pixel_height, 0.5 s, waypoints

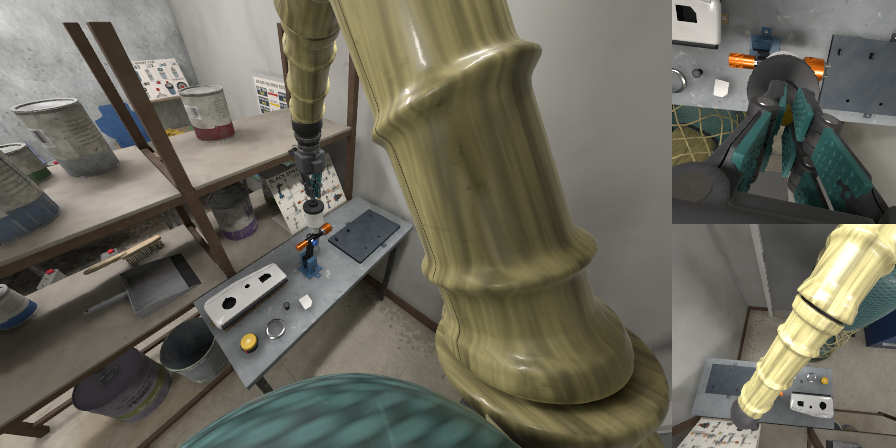R -79 430 645, 0 100 1, 81 -1 59, 9. Base. Head -19 42. Camera 802, 0 67 75, 100 0 0

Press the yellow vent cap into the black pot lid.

R312192367500500501491 B500500500
